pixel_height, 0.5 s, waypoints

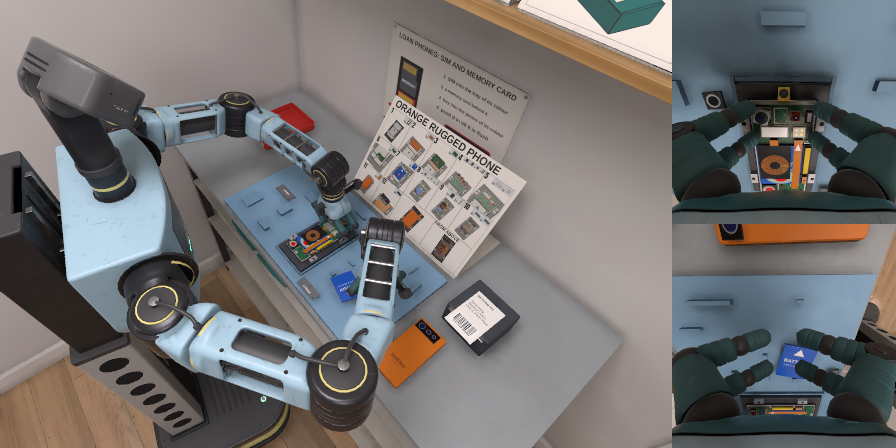R 96 827 462, 0 100 1, -79 0 -62, 21, tips 19 -19 109, 19 19 109, -19 19 109, -19 -19 109. L 5 863 690, 7 100 5, 61 0 -79, 52, tips 19 34 117, 19 -34 117, -19 -34 117, -19 34 117. Base. Camera 900, 0 78 63, 100 -1 0

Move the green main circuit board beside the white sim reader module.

R374292073499500501501t500500500i500500500m500500500r500500500 L335226030500500500501t500500500i500499500m500500500r500500500 B500500500
